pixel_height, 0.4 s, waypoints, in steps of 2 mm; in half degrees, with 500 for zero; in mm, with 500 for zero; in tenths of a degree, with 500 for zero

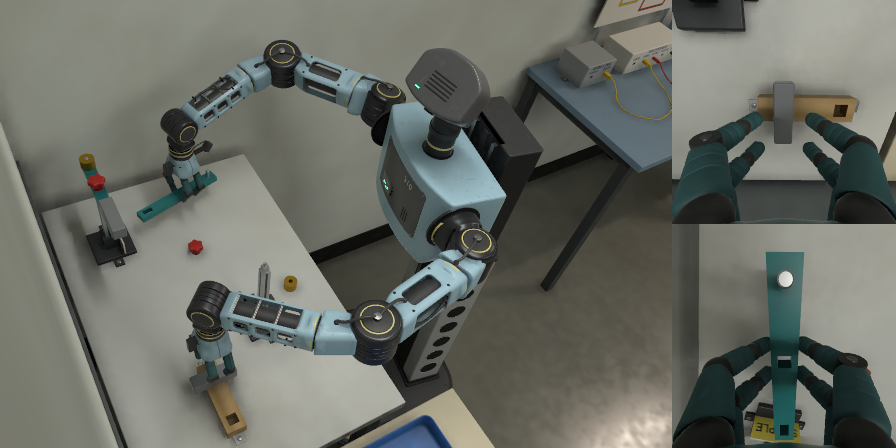R -246 1247 1135, 0 100 0, 72 0 -69, 21, tips 19 -18 131, 19 20 131, -19 19 131, -19 -19 131. L -108 1213 626, 0 100 0, 51 0 -86, 43, tips 19 30 131, 19 -30 131, -19 -30 131, -19 30 131. Base. Camera 2125, 10 76 64, 99 -12 0

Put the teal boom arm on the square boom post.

R193181493500438500485t500520491i500468483m500468483r500529485 L212361456500500500499t500500500i500500500m500500500r500500500 B500500500
